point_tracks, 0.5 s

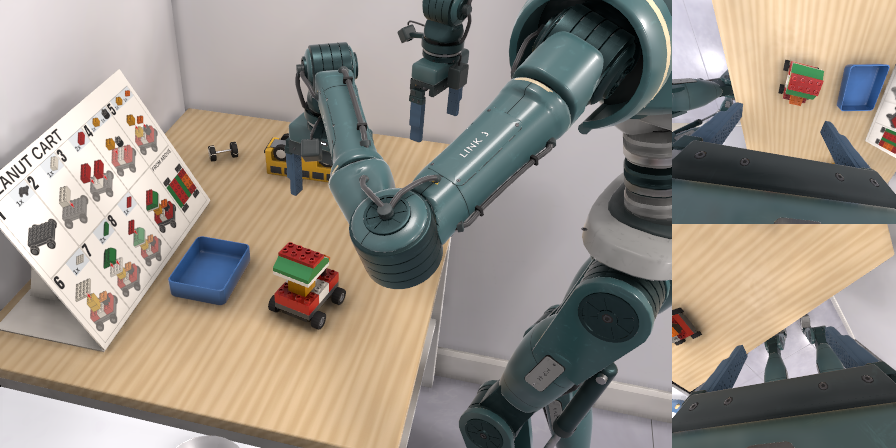R 173 -180 1307, -1 81 59, 61 -46 64, 110. L -7 -40 1104, 1 79 62, -87 -30 39, 110. Base. Camera 840, 1 -81 -59
0: (440.5, 55.2, 1.236)
1: (414.0, 134.2, 1.265)
2: (453.4, 106.2, 1.348)
10: (329.3, 125.4, 1.030)
11: (292.9, 183.9, 1.129)
12: (369.3, 208.8, 1.078)
base: (0.000, 0.000, 0.000)

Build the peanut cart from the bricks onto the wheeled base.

0: (440.5, 55.2, 1.236)
1: (413.9, 134.1, 1.265)
2: (453.3, 106.1, 1.348)
10: (344.8, 100.4, 1.029)
11: (305.8, 162.5, 1.126)
12: (383.1, 186.3, 1.075)
